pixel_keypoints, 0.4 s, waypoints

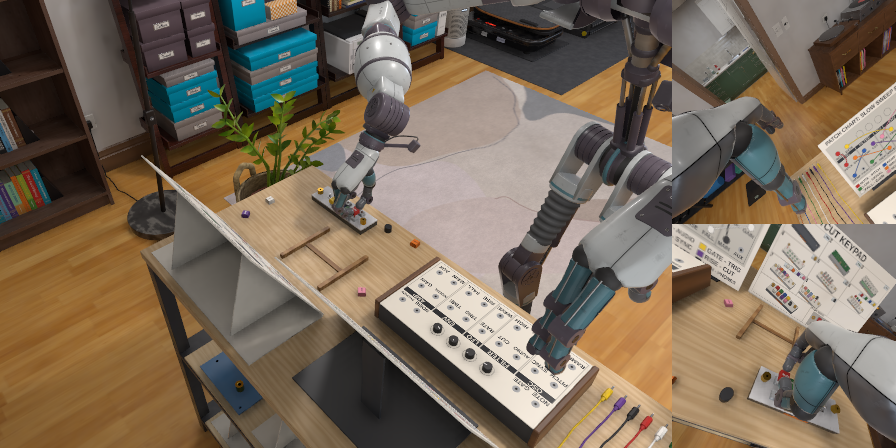R 42 -31 1388, 1 76 65, -80 40 -45, 4, tips 24 40 133, 27 73 136, 9 56 78. L 267 95 574, 1 75 66, 86 -35 38, 119, tips 22 14 152, 30 -130 154, 6 -130 154. Base. Camera 936, -1 -75 -66

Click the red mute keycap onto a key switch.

R516428506519483505513488507t501507498i501493497m500500500 L796507500 B500500500
